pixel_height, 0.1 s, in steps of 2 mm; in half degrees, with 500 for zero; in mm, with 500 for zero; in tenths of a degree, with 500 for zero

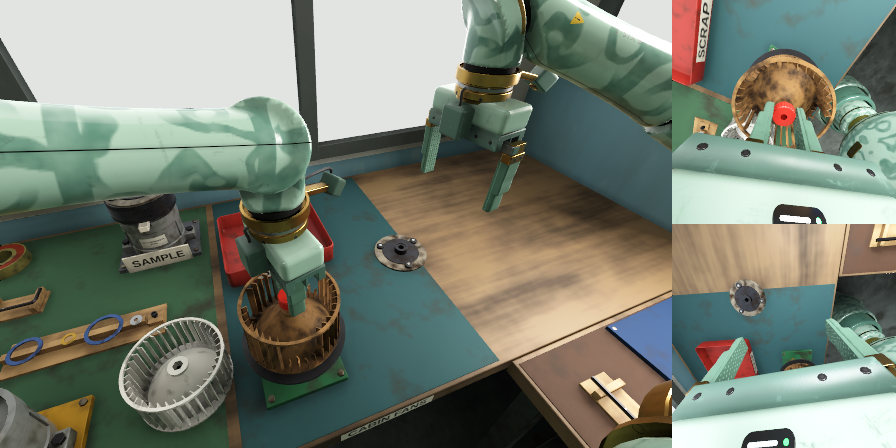R 175 239 394, 0 100 0, 50 0 -87, 110. L -61 333 262, 0 100 1, 56 0 -83, 28. Base. Camera 1340, 0 63 78, 100 0 0

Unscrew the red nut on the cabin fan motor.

R456180550 L288296503500442500472 B500500500
